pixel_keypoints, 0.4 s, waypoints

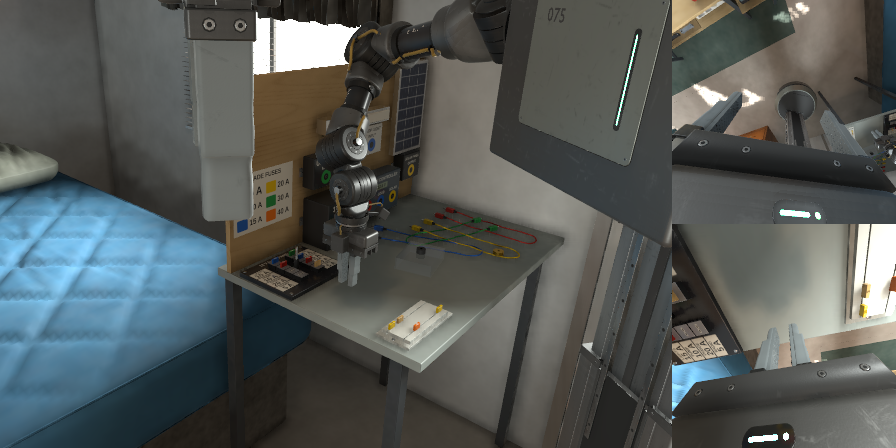R 25 115 1226, -5 92 39, 78 28 -57, 16. L -61 -37 295, -4 92 38, -25 -38 89, 110. Base. Camera 1453, 5 -92 -38

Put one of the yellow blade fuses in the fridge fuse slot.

R557540437545615440559625439 L371082500 B500500500
